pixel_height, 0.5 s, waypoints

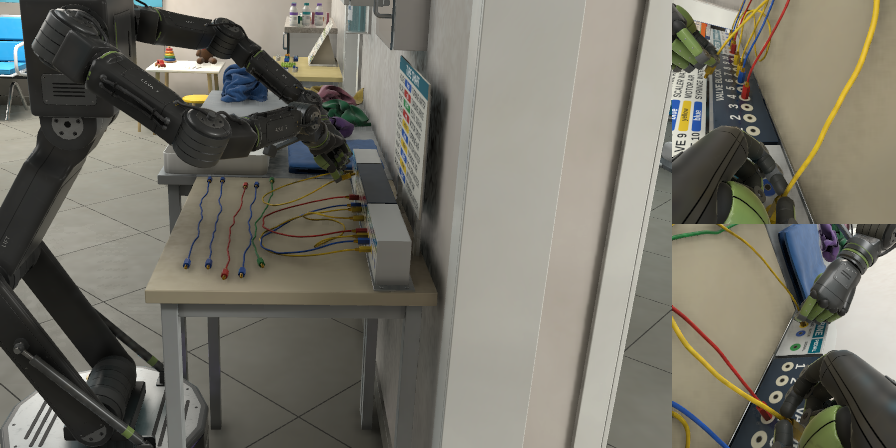R 28 508 1683, 55 83 2, -4 1 100, 0, tips 17 38 106, 19 55 108, 7 44 67, -10 42 60, -21 41 54. L 42 562 1926, 58 81 2, -4 0 100, 0, tips 18 -37 107, 19 -54 109, 7 -45 63, -11 -43 56, -22 -42 51. Base. Camera 597, 1 34 94, 100 -3 0

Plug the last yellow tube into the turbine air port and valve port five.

R316182084499500513500t500502499i500498499m500500500r500500500l500500500 L341169047500500500507t500506501i499493499m500501510r501502509l501502508 B500500500
